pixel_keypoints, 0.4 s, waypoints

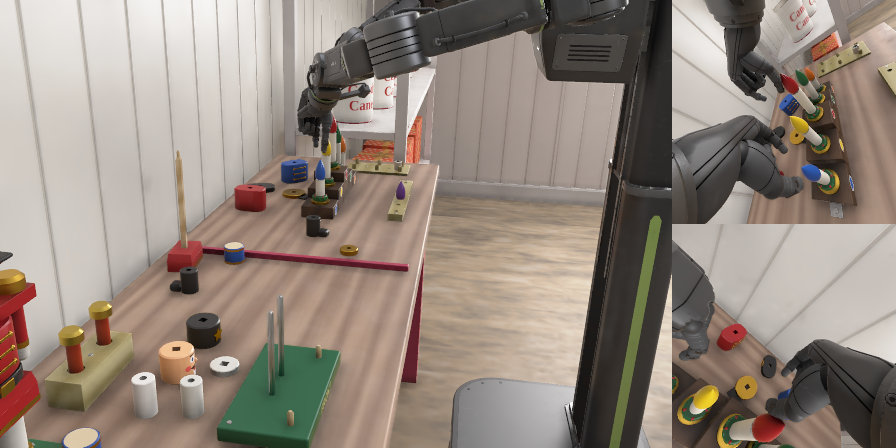R -50 -245 1600, 0 94 35, -98 -7 18, 20, tips 13 18 104, 12 65 105, 5 37 62, -9 34 55, -18 33 50. L -36 -177 1486, -1 94 35, 38 32 -87, 22, tips 13 -15 105, 13 -63 105, 5 -36 62, -8 -34 55, -18 -32 50. Base. Camera 507, 1 -94 -34

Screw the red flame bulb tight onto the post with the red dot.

R478271505488347505469345506t496494500i500500500m500500500r500500499l501500499 L483300500487384498480377502t500500500m500500500r500500500l500500500 B500500500
